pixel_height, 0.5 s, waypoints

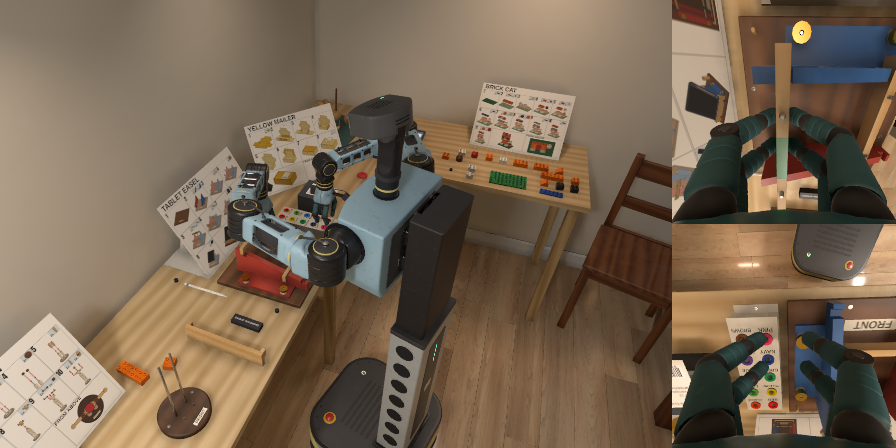R -25 1088 1365, 0 100 0, -37 1 -93, 36, tips 18 -26 131, 19 26 131, -19 26 131, -19 -26 131. L -247 1078 1296, -3 100 2, 94 4 -34, 5, tips 20 9 130, 19 -12 131, -19 -12 130, -19 9 130. Base. Camera 1212, 1 64 77, 100 -1 0

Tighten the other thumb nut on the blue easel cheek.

R324216124500500500501t500499500i500501500m500500500r500500500 L260227127497501500495t500474485i499541469m499540469r499461468 B500500500
